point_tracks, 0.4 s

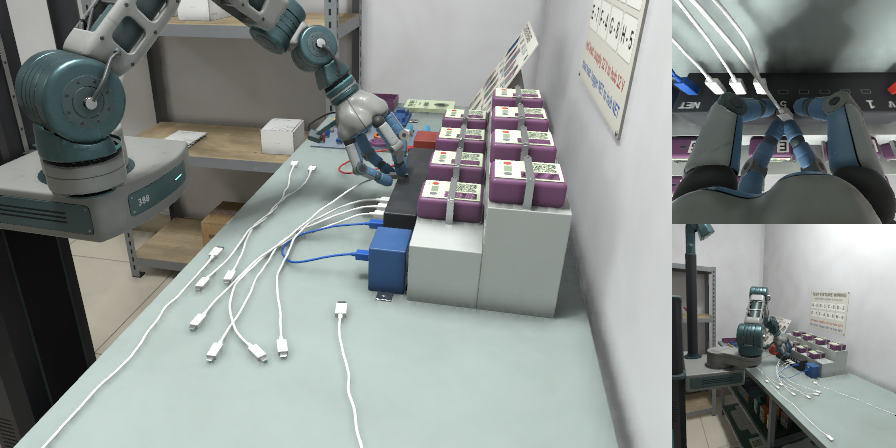R 112 -104 1092, 58 78 22, 72 -62 31, 20, tips 0 -28 158, 30 0 157, 0 10 157, -10 0 157. Base. Camera 1276, -1 -90 -44
0: (358.4, 114.3, 1.065)
1: (387.9, 173.7, 1.086)
2: (402.6, 161.1, 1.098)
3: (0.000, -0.028, 0.158)
4: (0.030, 0.000, 0.157)
5: (0.000, 0.010, 0.157)
6: (-0.010, 0.000, 0.157)
base: (0.000, 0.000, 0.000)

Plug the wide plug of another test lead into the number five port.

0: (358.5, 114.2, 1.065)
1: (391.5, 170.7, 1.089)
2: (399.1, 164.1, 1.095)
3: (0.000, -0.023, 0.158)
4: (0.024, 0.000, 0.157)
5: (0.000, 0.006, 0.157)
6: (-0.006, 0.000, 0.157)
base: (0.000, 0.000, -0.001)
